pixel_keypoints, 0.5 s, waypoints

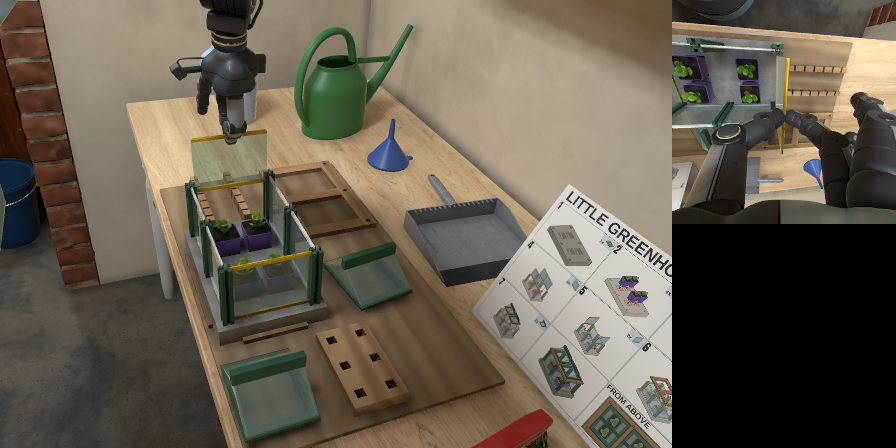R -203 -178 1131, -12 73 67, -37 -66 65, 0, tips 0 -11 175, 30 95 176, 0 10 177, -30 103 173. Base. Camera 787, 6 -82 -57

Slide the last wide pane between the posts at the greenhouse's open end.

R394326531396408530393398529t500520489i500500500m500467481r500506497 B500500500
